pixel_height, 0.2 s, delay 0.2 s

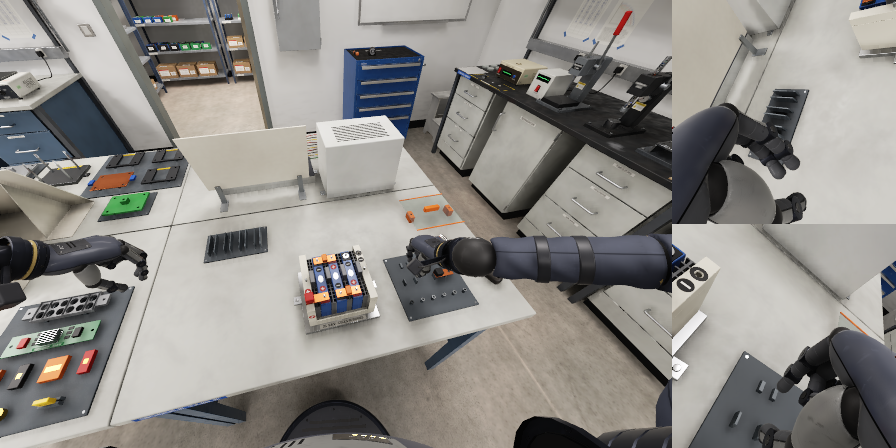R 212 554 351, 0 100 2, -23 -2 97, 18, tips 15 23 124, 16 70 125, 6 44 74, -10 40 66, -22 39 60. L -418 434 241, 0 100 -1, -53 0 -85, 19, tips 15 -30 124, 24 -64 125, 7 -64 125, -10 -40 66, -22 -39 60. Base. Camera 677, 0 74 67, 100 0 0

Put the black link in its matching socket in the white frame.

R440261093500500500499t500500500i500500500m500500500r500500499l500500500 L129279243500500500501t500500500i500500499m500501500r500500500l500500500 B500500500
